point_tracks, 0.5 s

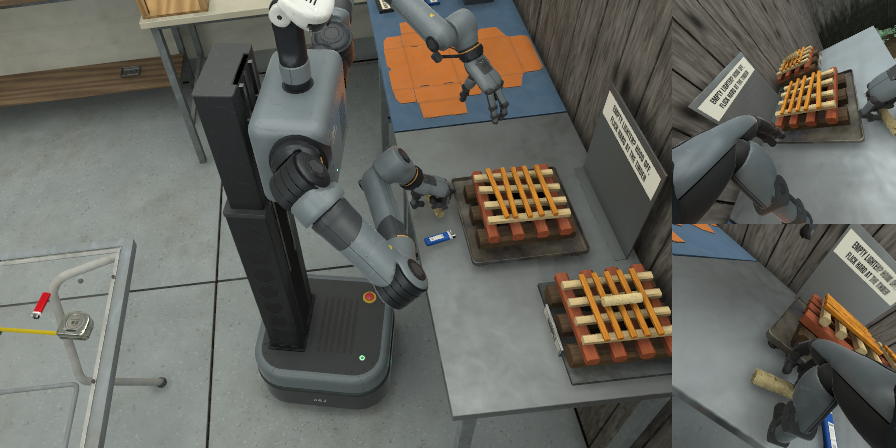R 260 -51 1641, 9 63 77, 99 -13 -2, 26, tips 17 17 107, 27 75 109, 6 44 75, -13 40 66. L 386 -312 1626, 8 63 77, -67 -54 51, 96, tips 17 13 122, 29 -106 123, 6 -107 124, -13 -40 66. Base. Camera 2100, -9 -63 -77
0: (432.8, 173.3, 1.548)
1: (423.1, 205.1, 1.641)
2: (440.0, 202.9, 1.640)
3: (0.017, 0.017, 0.107)
4: (0.027, 0.075, 0.109)
5: (0.006, 0.044, 0.075)
6: (-0.013, 0.040, 0.066)
10: (484.1, 69.5, 1.533)
11: (462.4, 97.1, 1.656)
12: (496.9, 116.1, 1.597)
13: (0.017, 0.013, 0.122)
14: (0.029, -0.106, 0.123)
15: (0.006, -0.107, 0.124)
16: (-0.013, -0.040, 0.066)
base: (0.000, 0.000, 0.000)

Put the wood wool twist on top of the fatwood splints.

0: (432.8, 179.2, 1.565)
1: (425.5, 210.0, 1.658)
2: (437.5, 208.5, 1.657)
3: (0.017, 0.027, 0.107)
4: (0.026, 0.064, 0.109)
5: (0.006, 0.044, 0.074)
6: (-0.013, 0.041, 0.066)
14: (0.029, -0.105, 0.124)
15: (0.006, -0.108, 0.124)
